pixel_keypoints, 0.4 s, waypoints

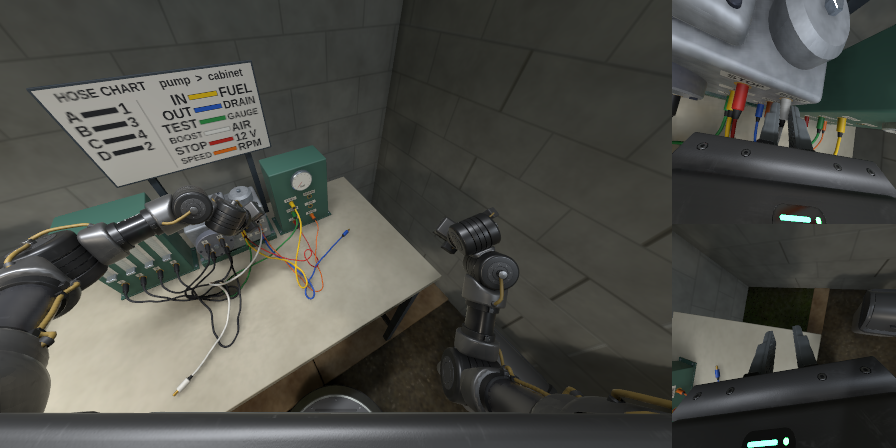R 338 44 674, 23 11 97, 77 59 -25, 25. L -276 -17 767, 0 -1 100, 79 -61 0, 13. Base. Head 0 48. Camera 718, 0 -67 -74

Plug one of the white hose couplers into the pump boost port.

R623517500 L405491498422489499417494499 B500500500
